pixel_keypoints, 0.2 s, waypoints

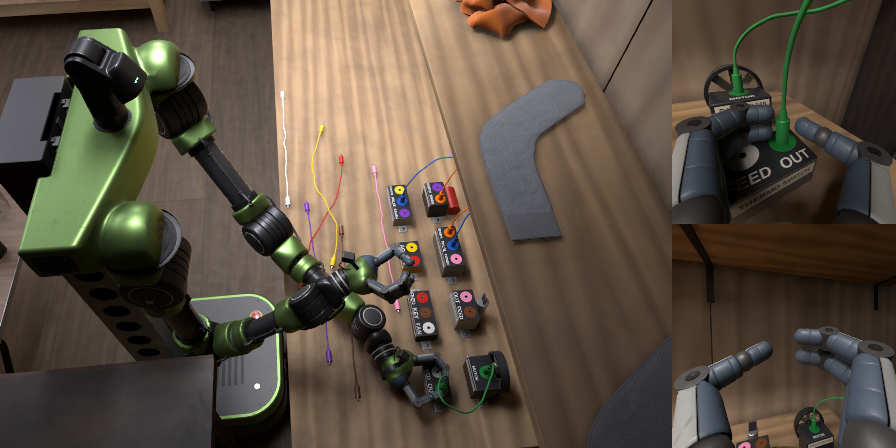R 156 94 1089, 87 -13 -47, -21 77 -60, 22, tips 0 -20 130, 12 19 130, -12 19 130. L 253 376 1228, 91 34 -24, -41 78 -47, 20, tips 0 19 130, 12 -18 131, -12 -18 131. Base. Camera 1284, 0 -57 -82

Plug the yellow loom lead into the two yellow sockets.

R523574500577553502574582499t500500500i500500500m500500500 L559710498605751499610731497t500500500i500500500m500500500 B500500500
